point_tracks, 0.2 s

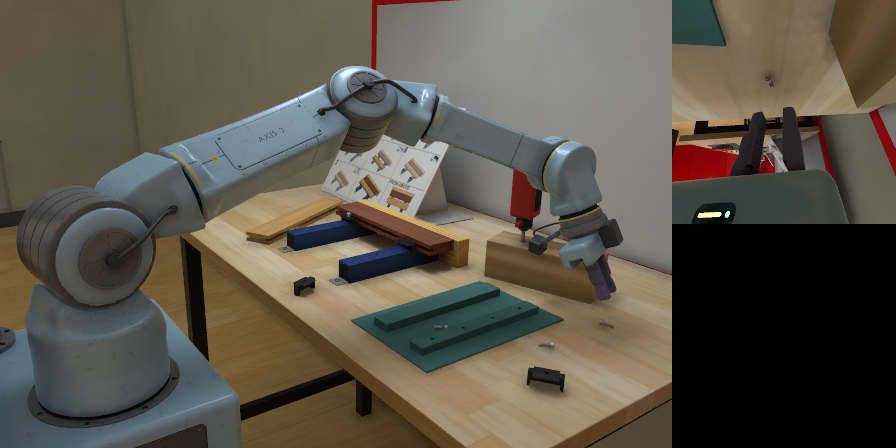R 413 94 915, 37 93 1, 61 -25 75, 21. Base. Camera 431, 0 -95 -31
0: (577.6, 211.4, 0.913)
1: (602.5, 289.2, 0.899)
2: (609.7, 280.5, 0.930)
base: (0.000, 0.000, 0.000)

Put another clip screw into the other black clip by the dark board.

0: (576.4, 226.0, 0.919)
1: (600.8, 303.8, 0.904)
2: (608.5, 294.6, 0.935)
